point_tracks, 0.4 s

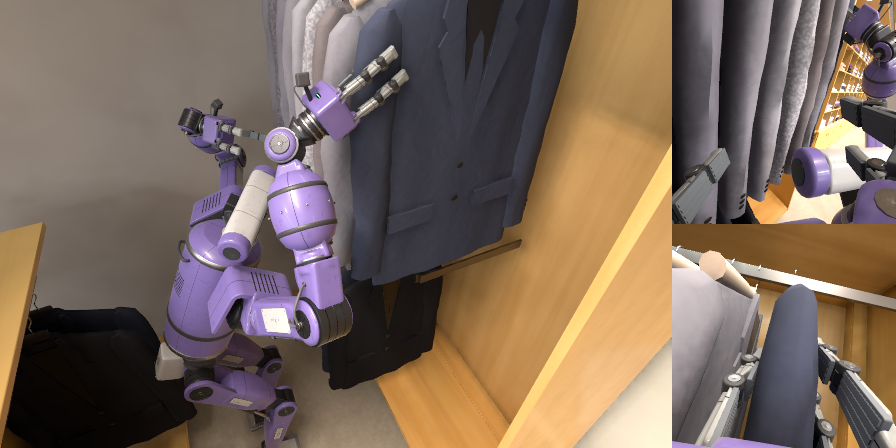R 92 -302 767, 78 -62 -11, 38 60 -70, 46. L -243 -250 1222, 89 32 -32, -41 24 -88, 128. Camera 2100, -4 -75 -66
0: (334.6, 104.8, 0.780)
1: (375.9, 57.9, 0.790)
2: (392.3, 69.1, 0.744)
10: (222.4, 130.2, 1.261)
11: (239.1, 141.7, 1.157)
12: (267.9, 138.6, 1.287)

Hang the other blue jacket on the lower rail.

0: (352.1, 119.2, 0.785)
1: (392.5, 70.2, 0.786)
2: (407.1, 80.5, 0.746)
10: (222.4, 130.2, 1.260)
11: (239.1, 141.7, 1.156)
12: (267.9, 138.6, 1.286)
